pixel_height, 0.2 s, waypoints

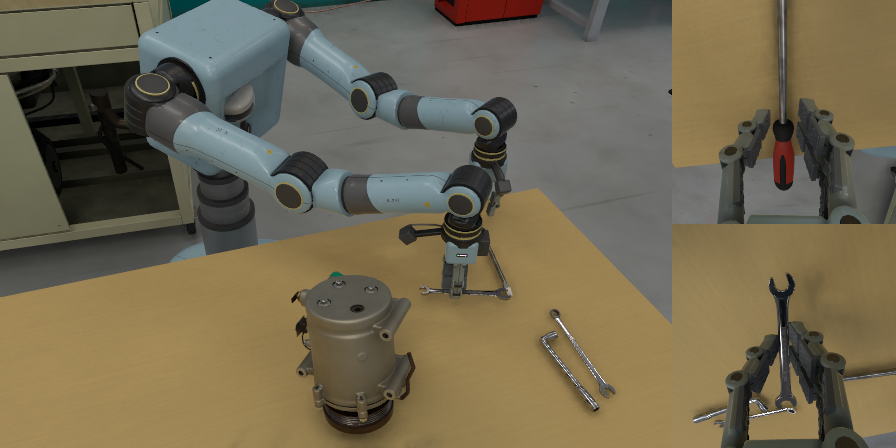R 229 764 697, 6 100 -1, 10 0 100, 11. L 326 767 930, 7 100 -2, -100 7 -7, 28. Camera 824, 1 65 76, 100 -1 0

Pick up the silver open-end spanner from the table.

R459275070497462494489 L480207075459561507500
